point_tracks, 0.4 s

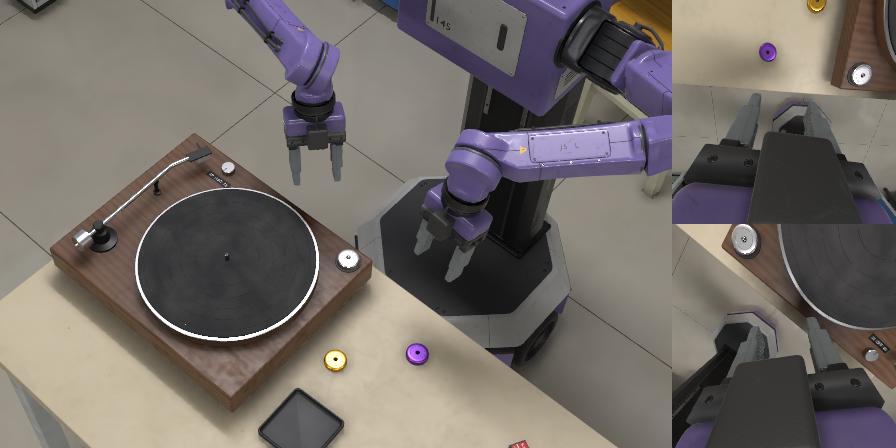R -33 -84 1810, 2 78 63, -99 10 -10, 56. L 159 53 1690, -20 69 70, -68 -61 41, 56. Camera 1573, 2 -58 -81
0: (312.9, 111.1, 1.734)
1: (337.9, 169.7, 1.814)
2: (292.5, 174.3, 1.806)
10: (459.6, 203.2, 1.607)
11: (420.4, 242.3, 1.706)
12: (455.6, 273.0, 1.675)

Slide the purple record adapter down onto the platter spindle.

0: (286.7, 55.5, 1.763)
1: (311.6, 113.5, 1.847)
2: (267.0, 117.7, 1.839)
10: (451.0, 267.3, 1.651)
11: (406.9, 304.4, 1.742)
12: (439.5, 336.8, 1.709)
